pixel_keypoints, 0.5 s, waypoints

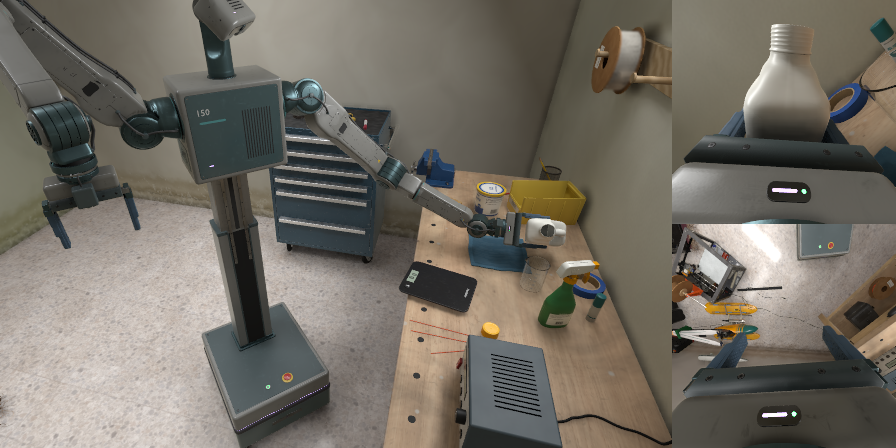R -449 15 760, 0 83 55, 87 -28 42, 110. L 690 28 1312, 92 10 -39, -12 99 -3, 85. Camera 1768, 0 -83 -55

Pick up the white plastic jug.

R244426500228525500303496500 L667508503704535505707494492
